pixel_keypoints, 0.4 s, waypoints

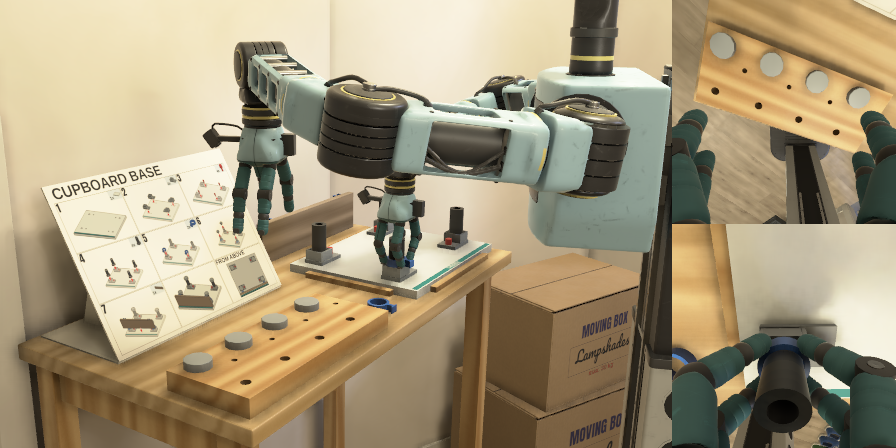R 121 66 1559, -2 96 27, 54 -22 81, 18, tips 20 -17 130, 19 18 131, -19 17 130, -19 -17 131. L -107 -15 1184, 0 96 27, 23 -26 94, 112, tips 19 66 131, 19 -66 131, -19 -66 131, -19 66 131. Base. Camera 512, 0 -96 -27

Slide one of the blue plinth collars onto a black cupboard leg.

R562458499552552493567540505t499487501i500513500m500513500r500487500 L426366500441468500414501500 B500500500
